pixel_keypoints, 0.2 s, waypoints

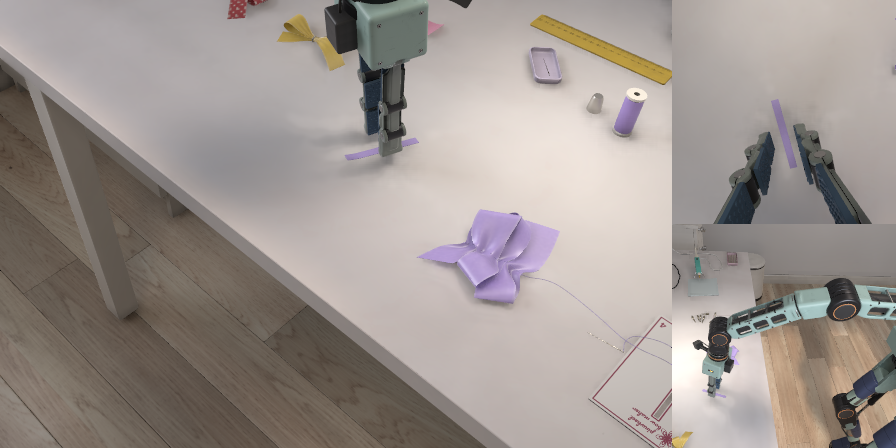R 52 -108 824, 7 63 77, 37 70 -61, 28. Camera 1327, 2 -66 -75

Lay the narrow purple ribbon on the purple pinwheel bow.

R543229505
